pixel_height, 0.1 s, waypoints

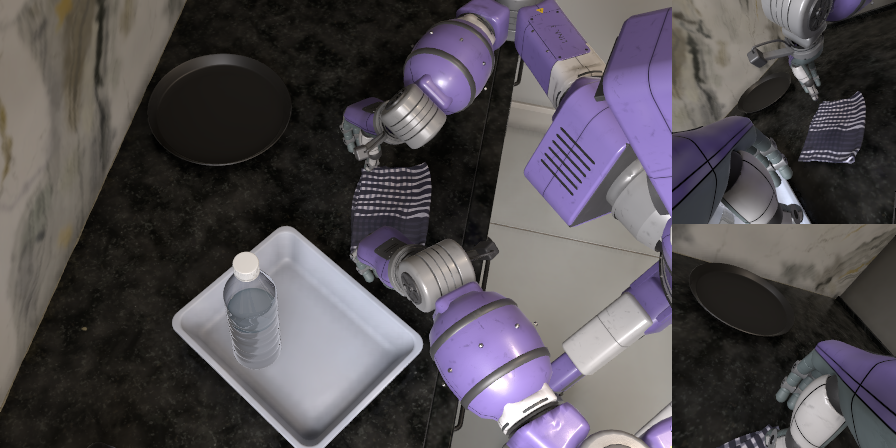R 61 1194 886, 0 100 -2, -48 2 88, 30, tips 15 24 124, 21 69 125, 4 70 125, -12 70 122. L 100 1126 623, 8 100 5, 58 0 -81, 28, tips 15 -25 124, 21 -68 126, 4 -68 126, -13 -69 121. Camera 1259, 1 85 53, 100 -2 0

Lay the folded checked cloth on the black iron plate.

R362155065500506499500t500500500r500499500 L394275134t500500500
